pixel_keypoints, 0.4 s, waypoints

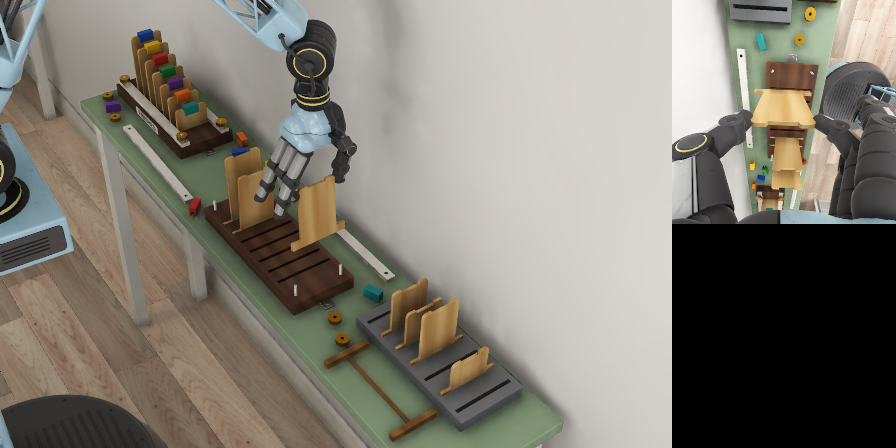R -38 -77 1713, 1 77 64, -82 37 -43, 76, tips 0 -52 176, 30 98 176, 0 48 178, -30 102 174. Base. Camera 1284, 0 -77 -63

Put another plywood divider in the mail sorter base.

R432347566453412561418433566t500522497i500500500m500467494r500506496 B500500500
